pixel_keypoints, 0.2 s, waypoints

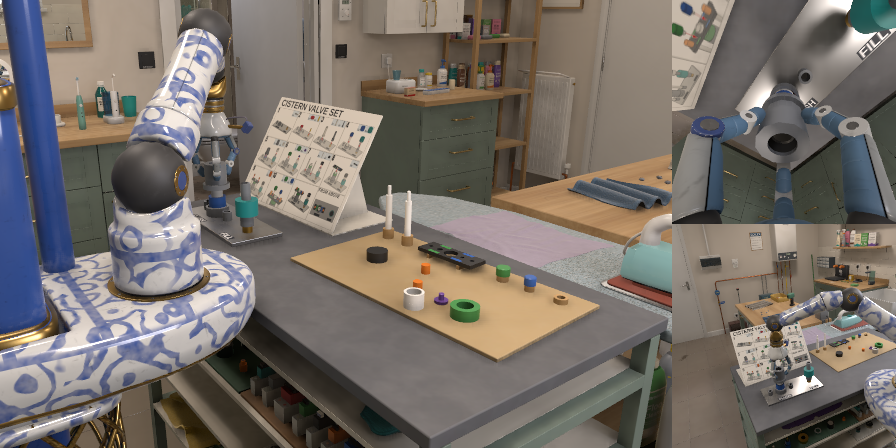R -294 -127 1581, 0 94 33, -72 23 -66, 47, tips 0 -32 146, 26 15 146, -29 16 146. Base. Camera 503, 0 -95 -32

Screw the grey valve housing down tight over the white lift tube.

R377352501389423498371428504t500516495i480489492m521488491
